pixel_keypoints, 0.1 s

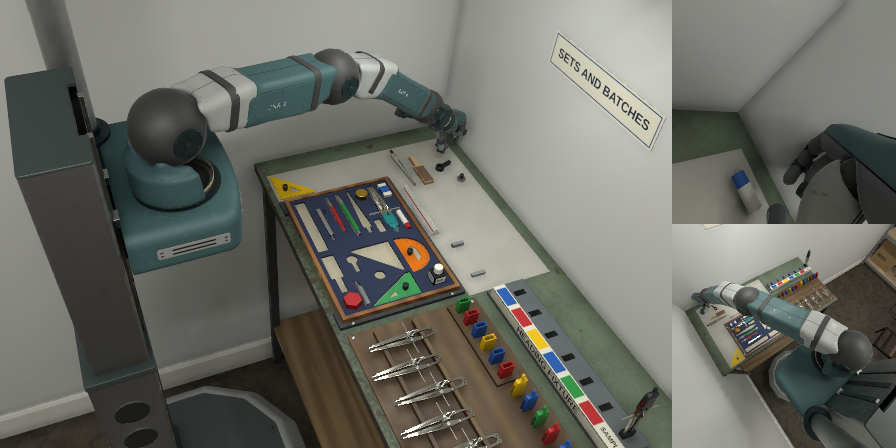R 289 -198 1709, 12 66 74, 66 -61 44, 13, tips 17 27 107, 17 67 108, 6 44 74. Base. Camera 1893, 3 -72 -70

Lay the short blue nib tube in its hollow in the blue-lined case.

R612328503611389502616381501t500500500i500500500m500499500 B500500500
